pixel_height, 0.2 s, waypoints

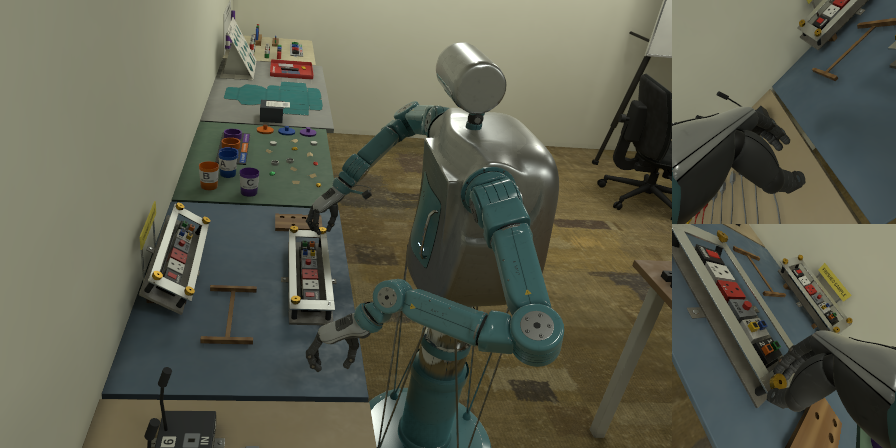R 44 949 1653, 0 100 2, -90 0 -43, 22, tips 14 26 125, 23 62 126, 6 65 125. L 75 900 990, 0 100 0, 100 0 7, 46, tips 15 -16 124, 21 -77 126, 4 -78 125. Base. Camera 1023, 4 49 87, 100 -9 0

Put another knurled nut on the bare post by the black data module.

R322226081500500500510t500494500i500510500m500507500 L332362122500500500501t500500500i500500500m500500500
